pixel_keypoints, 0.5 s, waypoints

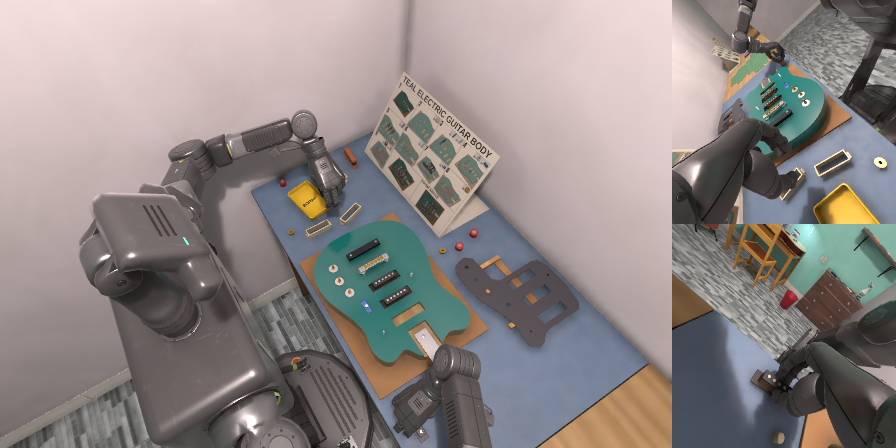R 178 450 929, 9 54 83, -80 53 -26, 12, tips 16 34 124, 23 62 125, 6 61 125, -10 40 62, -21 39 56. L -27 -74 1163, 9 54 84, -50 -70 51, 27, tips 15 -26 124, 24 -68 125, 6 -68 125, -10 -40 66, -21 -40 59. Base. Camera 1890, -9 -54 -84

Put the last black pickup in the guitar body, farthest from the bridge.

R581733474581747475572751483t501512496i499494498m500493497r500500497l500501497 L485420500t500500500m500500500r500500500l500500500 B500500500
